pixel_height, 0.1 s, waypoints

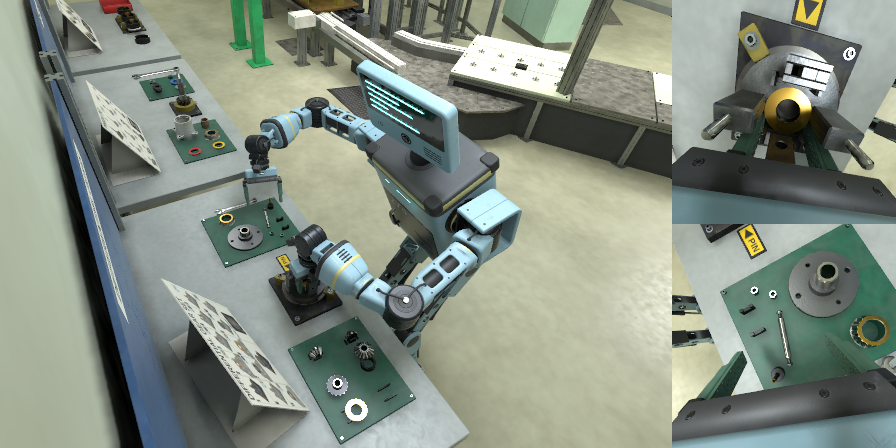R -215 1062 1223, 12 88 -46, -96 -1 -27, 110. L -34 1073 842, -2 100 3, 86 1 51, 52. Base. Camera 1134, 3 69 72, 100 -5 0

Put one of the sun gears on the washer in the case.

R264200072499499500500 L307284060500500501500 B501500500
